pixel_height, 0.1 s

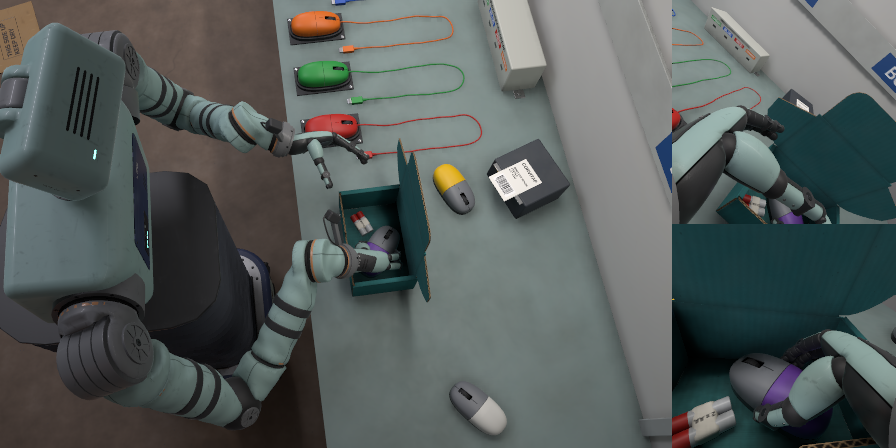R 90 1156 365, 20 83 51, 93 0 -36, 51, tips 13 8 104, 18 71 105, 4 71 105. L 20 997 469, 66 18 -73, -67 -30 -68, 81, tips 13 10 103, 18 -89 104, 3 -89 105. Base. Camera 1182, 0 94 34, 100 0 0

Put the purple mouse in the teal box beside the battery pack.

R379249027500500500485t500513499i500491500m500495499 L345169185500500500500 B500500500
